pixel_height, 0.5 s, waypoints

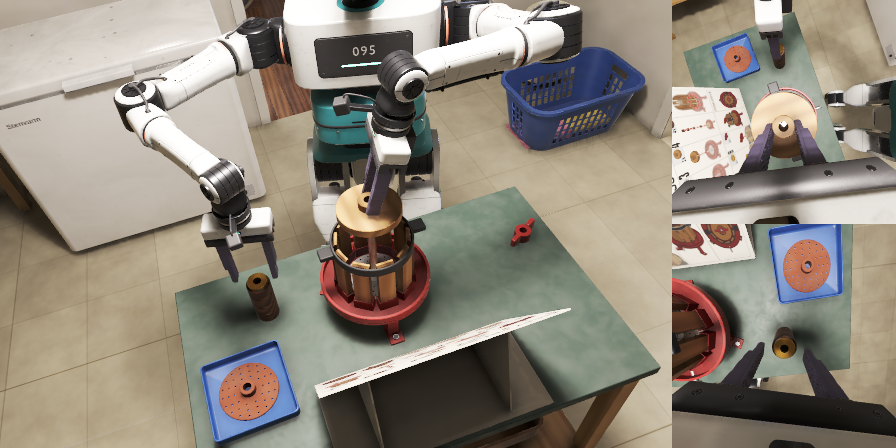R -263 886 683, 0 100 0, -100 0 -5, 72. L -11 723 710, -24 97 -3, -13 0 99, 39. Base. Camera 1035, -8 74 67, 99 11 0

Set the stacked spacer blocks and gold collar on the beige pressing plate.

R262296061500500500500 L372218257500500500490
